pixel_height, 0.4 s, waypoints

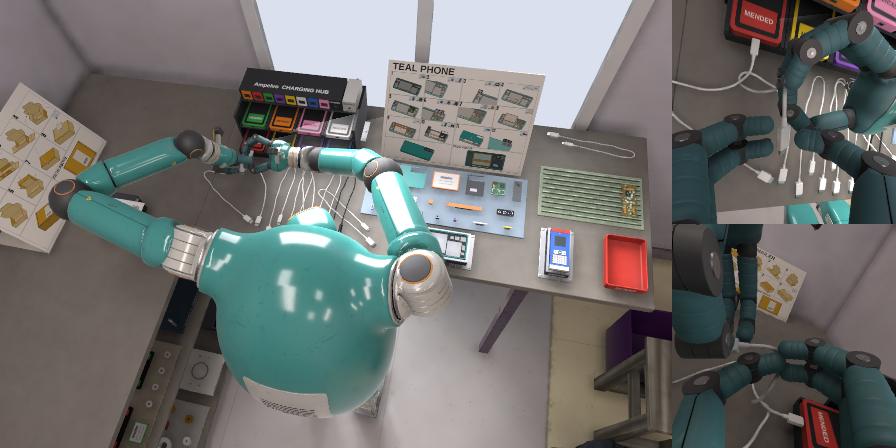R -386 1219 899, -98 4 20, 16 -46 87, 0, tips 0 -7 130, 12 3 131, -12 3 131. L -383 1225 851, 31 90 30, 95 -29 -12, 17, tips 0 18 129, 12 -16 130, -12 -17 131. Base. Camera 1348, -8 88 47, 100 9 0

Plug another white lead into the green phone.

R242151129t500506496i500496498m500495497 L242166123500514457500t500500500i500500500m500500500 B500500500
